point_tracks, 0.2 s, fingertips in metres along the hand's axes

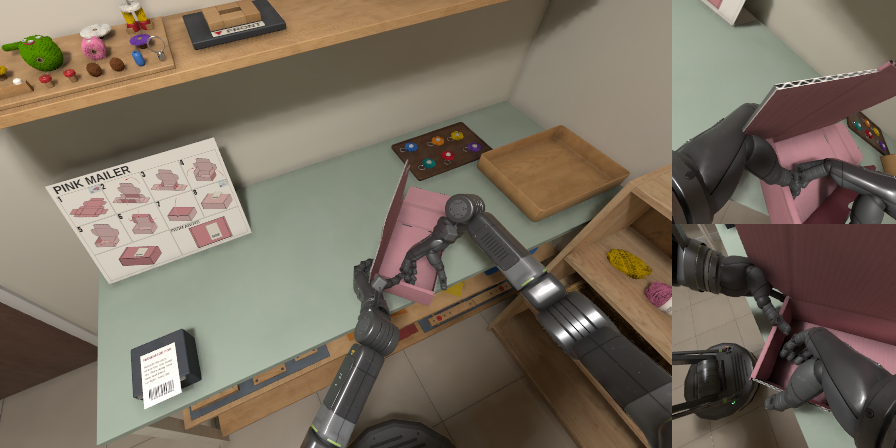R 225 154 834, 13 96 26, -88 -1 48, 66, tips 13 -3 124, 20 76 125, 4 79 125, -12 78 122, -27 79 109. L 125 116 843, 64 -32 70, 77 28 -57, 71, tips 8 -2 124, 21 -80 125, 4 -95 125, -12 -100 122, -28 -82 109. Base. Camera 1640, -4 -59 -80
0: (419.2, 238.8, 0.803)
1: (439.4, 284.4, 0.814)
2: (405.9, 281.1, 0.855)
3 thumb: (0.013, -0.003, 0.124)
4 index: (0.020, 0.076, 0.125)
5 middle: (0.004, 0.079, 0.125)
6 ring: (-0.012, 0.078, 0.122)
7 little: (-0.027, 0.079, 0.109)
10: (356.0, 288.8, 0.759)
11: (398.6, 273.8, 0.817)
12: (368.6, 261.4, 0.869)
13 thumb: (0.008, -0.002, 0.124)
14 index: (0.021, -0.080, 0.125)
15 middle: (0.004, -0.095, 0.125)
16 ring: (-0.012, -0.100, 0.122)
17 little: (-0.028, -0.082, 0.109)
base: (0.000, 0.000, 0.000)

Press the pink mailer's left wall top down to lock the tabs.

0: (419.0, 238.5, 0.805)
1: (439.3, 284.0, 0.815)
2: (405.8, 280.8, 0.857)
3 thumb: (0.013, -0.004, 0.124)
10: (355.7, 291.4, 0.765)
11: (394.1, 275.5, 0.831)
12: (369.8, 264.7, 0.871)
13 thumb: (-0.021, -0.018, 0.116)
15 middle: (0.004, -0.096, 0.126)
17 little: (-0.028, -0.083, 0.110)
